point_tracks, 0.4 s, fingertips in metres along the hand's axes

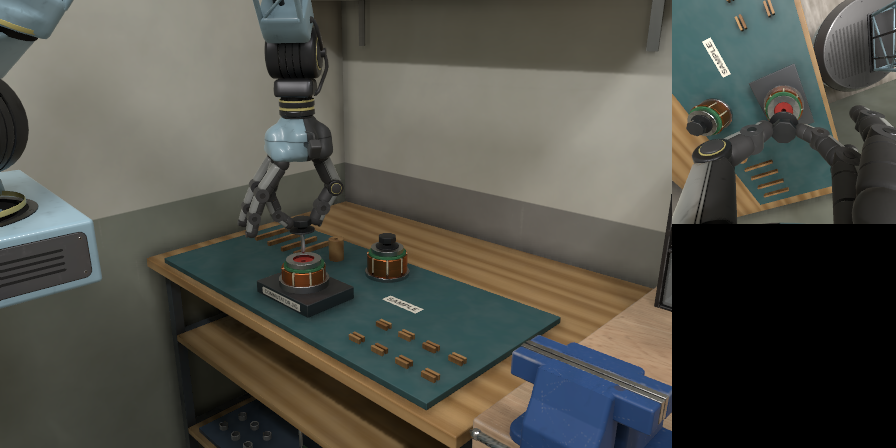R -61 -15 1075, 2 95 32, -96 11 -27, 28, tips 0 -26 175, 30 94 176, 0 24 177, -30 98 175. Camera 497, -3 -95 -32
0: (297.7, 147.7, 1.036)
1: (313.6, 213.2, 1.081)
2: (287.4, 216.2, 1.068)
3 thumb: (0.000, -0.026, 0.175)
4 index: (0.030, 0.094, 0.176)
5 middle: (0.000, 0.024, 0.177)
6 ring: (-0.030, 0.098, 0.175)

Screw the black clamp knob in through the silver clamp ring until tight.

0: (298.0, 150.3, 1.038)
1: (309.8, 216.1, 1.081)
2: (291.8, 218.1, 1.072)
3 thumb: (0.000, -0.001, 0.164)
5 middle: (0.000, -0.015, 0.159)
